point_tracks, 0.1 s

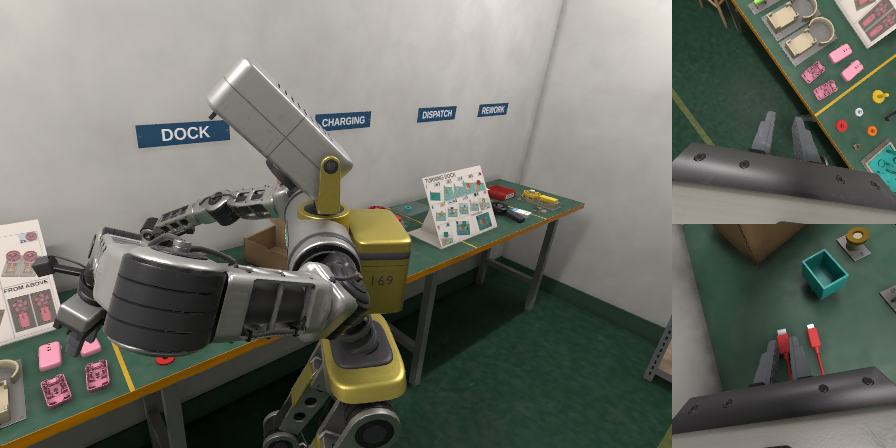R -470 148 1390, 54 63 56, 40 39 -83, 16. L -424 197 668, -51 75 41, 16 -39 91, 25. Base. Camera 1507, 5 -92 -40
0: (173.1, 245.1, 1.323)
1: (199.1, 263.3, 1.405)
2: (200.3, 268.2, 1.375)
10: (100.1, 291.6, 0.618)
11: (90.6, 332.3, 0.688)
12: (70.7, 349.9, 0.647)
base: (0.000, 0.000, 0.000)

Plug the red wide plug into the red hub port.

0: (173.5, 241.7, 1.318)
1: (199.1, 261.6, 1.394)
2: (199.9, 264.3, 1.378)
